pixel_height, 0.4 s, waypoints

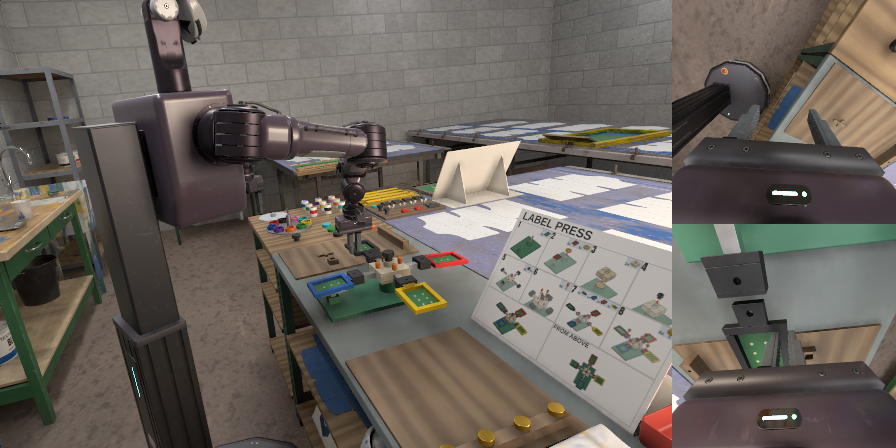R 15 493 1304, -4 99 15, -95 0 -31, 11. L -327 364 1397, 0 100 0, 70 0 72, 70. Base. Camera 575, -3 29 96, 100 9 0

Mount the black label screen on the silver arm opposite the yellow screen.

R355249083500500500489 L249212212500500500501 B500500500
